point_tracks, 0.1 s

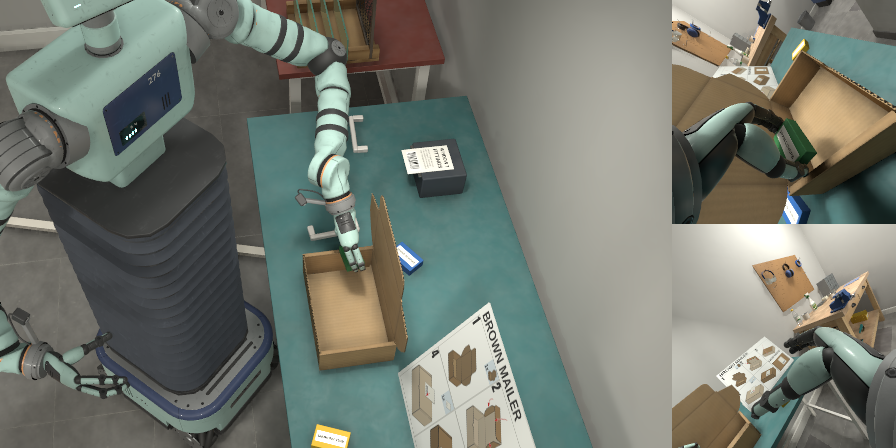R -378 231 1368, 90 -26 35, 42 69 -59, 81, tips 13 -10 103, 18 89 104, 3 90 105. L 37 69 1744, 21 59 78, -28 -73 62, 54, tips 13 -6 105, 18 -73 106, 4 -73 105. Base. Camera 1563, 3 -58 -81
0: (40.9, 381.1, 1.327)
1: (105.7, 335.4, 1.398)
2: (121.1, 381.8, 1.339)
3: (0.013, -0.010, 0.103)
4: (0.018, 0.089, 0.104)
5: (0.003, 0.090, 0.105)
10: (340.9, 222.1, 1.650)
11: (346.9, 241.9, 1.767)
12: (357.1, 267.6, 1.721)
13: (0.013, -0.006, 0.105)
14: (0.018, -0.073, 0.106)
15: (0.004, -0.073, 0.105)
base: (0.000, 0.000, 0.000)

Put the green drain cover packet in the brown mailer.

0: (41.0, 381.4, 1.327)
1: (105.8, 335.7, 1.398)
2: (121.2, 382.1, 1.339)
10: (346.1, 239.5, 1.655)
11: (353.2, 259.0, 1.769)
12: (359.3, 280.9, 1.733)
13: (0.014, -0.026, 0.103)
14: (0.018, -0.062, 0.106)
15: (0.003, -0.063, 0.104)
